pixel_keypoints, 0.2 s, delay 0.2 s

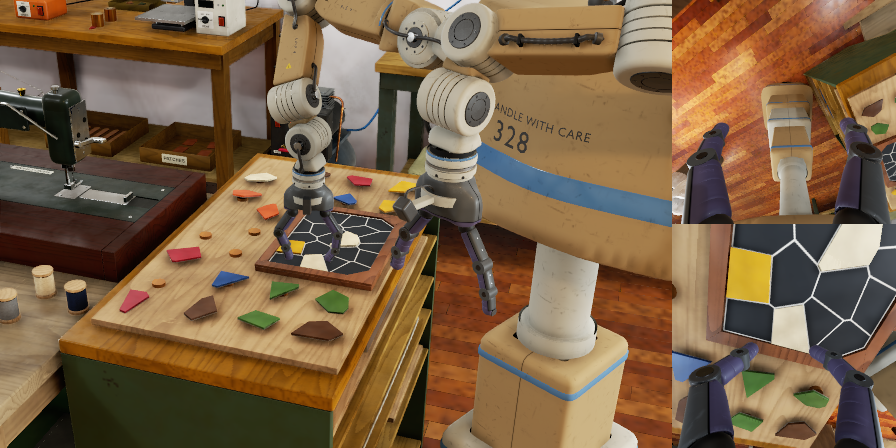R -52 56 1639, -1 89 46, 100 4 -5, 60, tips 0 -39 147, 0 38 147. L 132 71 1076, -1 89 45, -69 -33 64, 126, tips 0 75 146, 0 -74 147. Base. Camera 853, 1 -89 -45

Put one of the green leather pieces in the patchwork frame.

R448483448431564457467578442t500500500i500500500 L611454500561552500651617500 B500500500
